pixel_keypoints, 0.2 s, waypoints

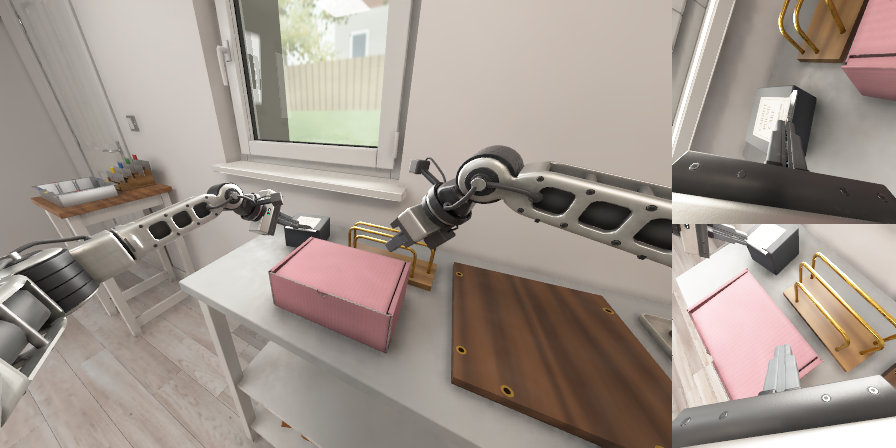R 114 41 446, -38 50 78, 79 -27 56, 0. L -125 -1 660, 59 28 75, -17 96 -22, 0. Base. Head 21 26. Camera 1236, 0 -90 -44

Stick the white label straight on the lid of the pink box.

R600481500 L423477500456500501458494498 B500500500 E500500
